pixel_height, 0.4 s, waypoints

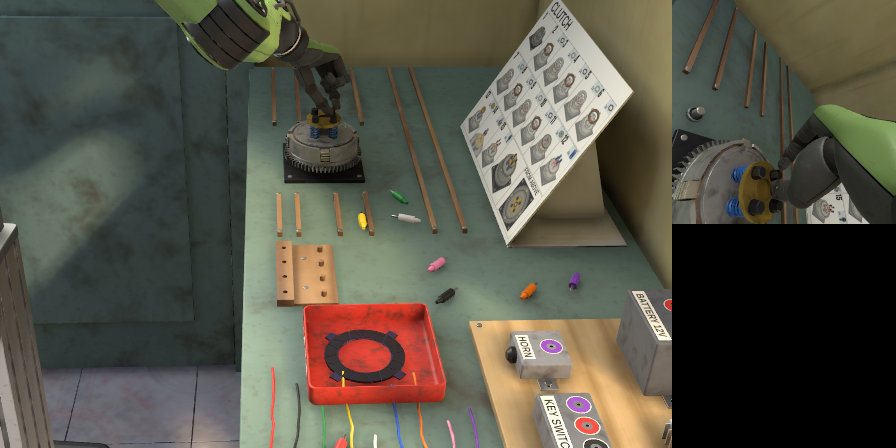R 13 707 1532, 41 90 -16, 43 -3 90, 6, tips 14 32 124, 16 62 126, 6 43 74, -10 40 66. Base. Camera 814, 2 53 85, 100 -3 0

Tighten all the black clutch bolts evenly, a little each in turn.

R330105106500500500494t501505500i501492499m500500500r500500500 B500500500
